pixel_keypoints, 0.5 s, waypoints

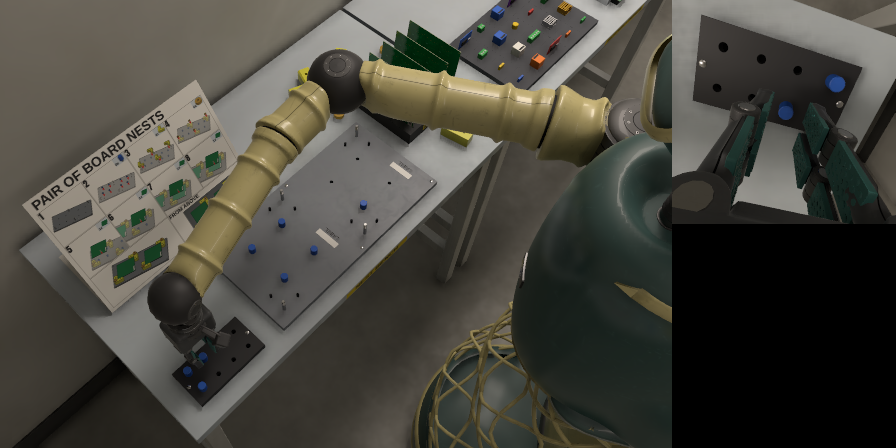R -262 238 1311, 1 50 86, -69 63 -36, 30. Base. Camera 1317, 0 -50 -86

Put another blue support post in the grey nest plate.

R355657524375678522356704522 B500500500
